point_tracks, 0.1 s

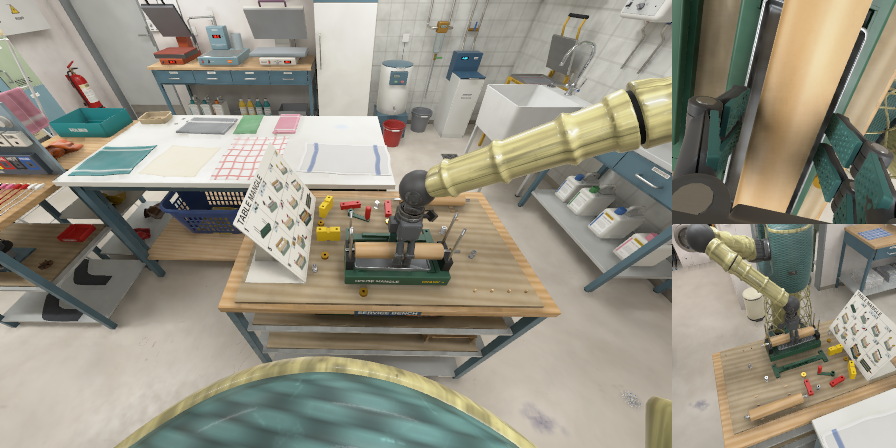R 192 79 729, 0 70 71, -2 71 -70, 70. Base. Camera 685, 0 -70 -71
0: (406.7, 221.1, 0.643)
1: (395.9, 237.9, 0.760)
2: (400.9, 261.3, 0.697)
base: (0.000, 0.000, 0.000)

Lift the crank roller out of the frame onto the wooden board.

0: (406.5, 221.1, 0.644)
1: (396.7, 242.8, 0.747)
2: (399.5, 255.8, 0.712)
